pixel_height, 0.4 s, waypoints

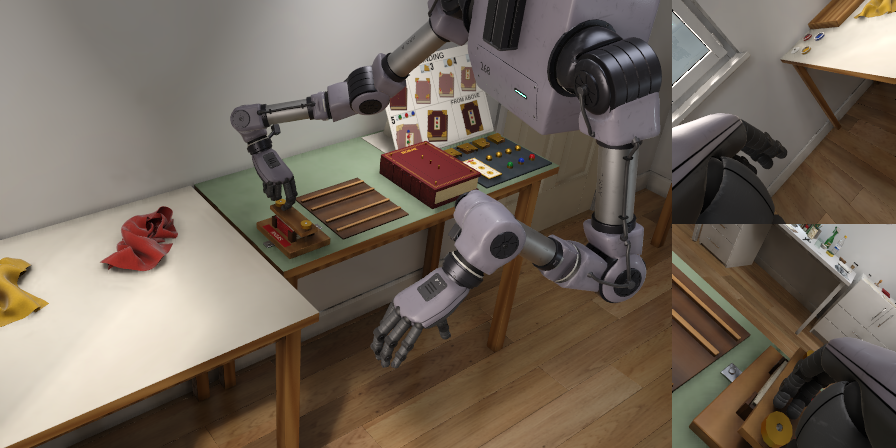R -106 961 1555, 0 100 0, 69 0 -72, 37, tips 15 21 124, 23 73 125, 5 72 125, -11 40 66, -27 38 59. L 152 767 831, 0 100 0, 94 0 34, 96, tips 15 12 123, 26 -105 124, 5 -106 125, -16 -106 122, -40 -102 103. Base. Camera 1039, 2 55 83, 100 -4 0

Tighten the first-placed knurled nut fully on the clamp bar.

R280200077498502498481t500510500i499491500m500492500r500500500l500500500 Lt500500500 B500500500
